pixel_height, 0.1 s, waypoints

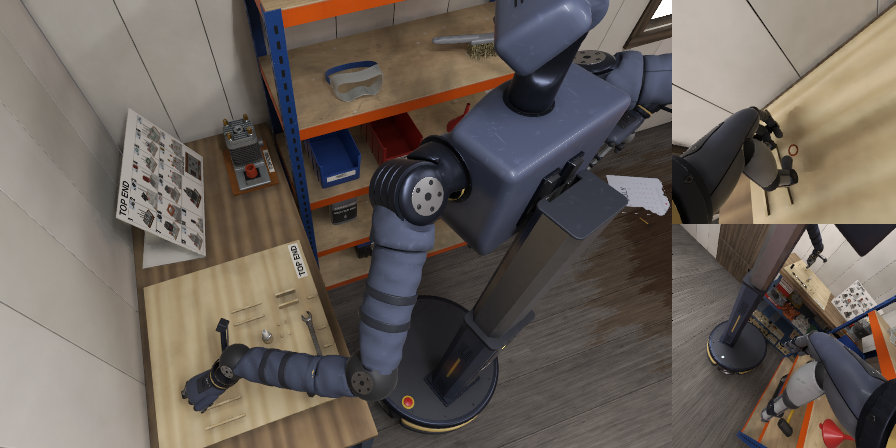R 694 893 791, 0 100 0, -88 0 -47, 96, tips 15 -12 123, 21 106 124, 4 106 125, -13 107 122, -28 104 102. L -352 1102 236, -2 100 -1, 95 2 32, 18, tips 17 -24 106, 17 -71 108, 6 -43 74, -10 -40 66, -21 -39 60. Base. Camera 1135, -3 83 55, 100 4 0

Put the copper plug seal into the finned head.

R601157242500499500500t500500500i500500500m500500500 L210391024500500500500t500500500i500500500m500499499r500500500l500500500 B500500500
